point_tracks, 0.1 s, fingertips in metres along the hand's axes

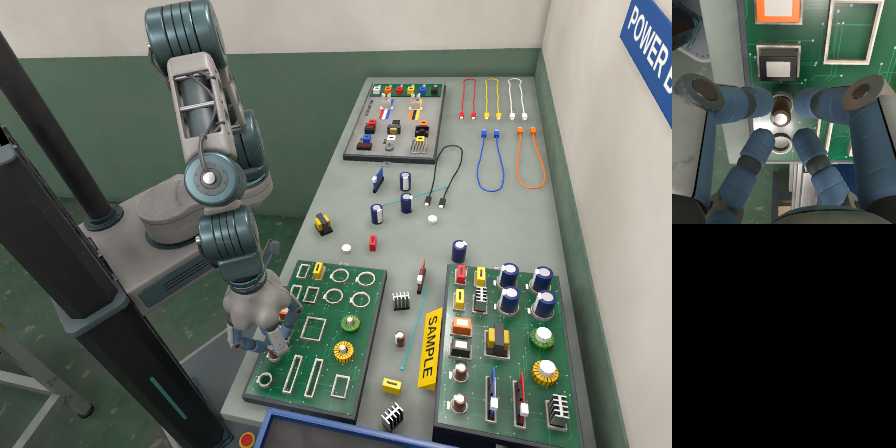R -115 205 768, 13 73 67, 52 53 -68, 29, tips 0 -24 156, 23 0 157, 0 24 157, -24 0 157. Base. Camera 1531, -12 -73 -68
0: (254.4, 295.4, 0.688)
1: (265.6, 327.4, 0.784)
2: (276.9, 346.5, 0.751)
3 thumb: (0.000, -0.024, 0.156)
4 index: (0.023, 0.000, 0.157)
5 middle: (0.000, 0.024, 0.157)
6 ring: (-0.024, 0.000, 0.157)
base: (0.000, 0.000, 0.000)

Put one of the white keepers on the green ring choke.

0: (273.7, 269.1, 0.713)
1: (282.0, 302.5, 0.811)
2: (294.2, 321.5, 0.775)
3 thumb: (0.000, -0.026, 0.157)
4 index: (0.026, 0.000, 0.157)
5 middle: (0.000, 0.026, 0.157)
6 ring: (-0.025, 0.000, 0.157)
